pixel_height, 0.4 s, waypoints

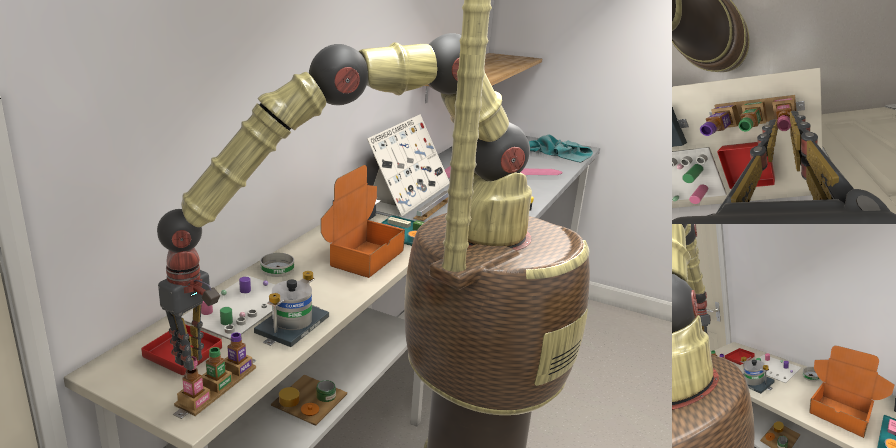R -288 789 1131, 0 100 0, -60 0 -80, 20. Base. Camera 913, 1 40 92, 100 -1 0

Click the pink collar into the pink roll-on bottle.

R188355122500499500480 B500500500
